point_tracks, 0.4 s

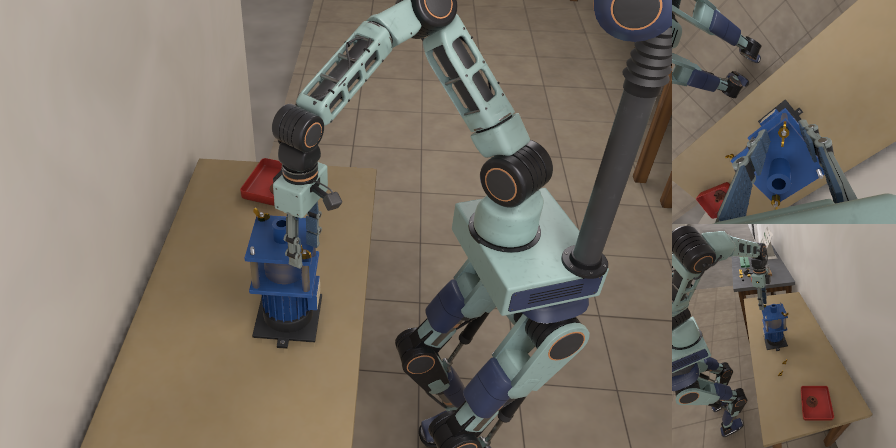R -62 45 1365, 1 74 67, -49 59 -64, 53. Base. Camera 1212, 0 -75 -66
0: (300.8, 199.4, 1.284)
1: (312.7, 234.9, 1.388)
2: (293.3, 257.8, 1.341)
base: (0.000, 0.000, 0.000)

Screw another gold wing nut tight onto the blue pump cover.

0: (301.1, 199.7, 1.283)
1: (297.5, 234.7, 1.389)
2: (309.5, 259.0, 1.339)
